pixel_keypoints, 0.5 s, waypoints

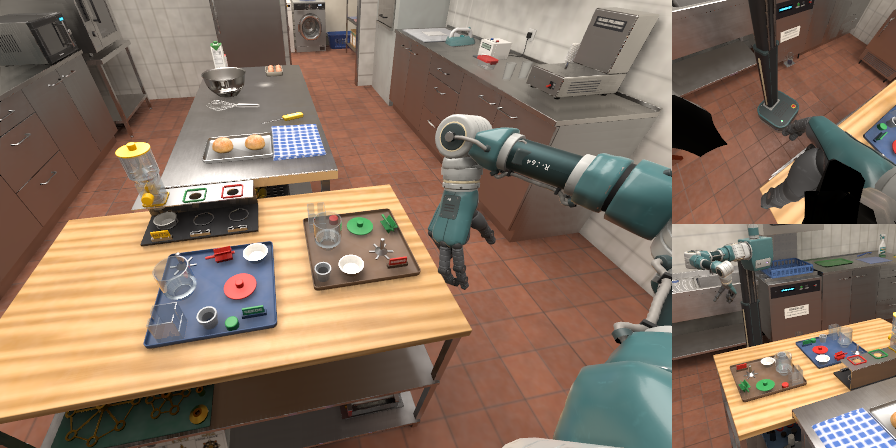R 255 65 578, 53 69 50, -65 70 -27, 92, tips 15 -7 124, 24 100 125, 6 101 125, -10 40 66, -21 39 59. Base. Head -30 41. Camera 756, 0 -75 -66

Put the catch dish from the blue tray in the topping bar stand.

R615483499653521498622585500t500500500i500501500m500501500r500500500l500500501 B513514500
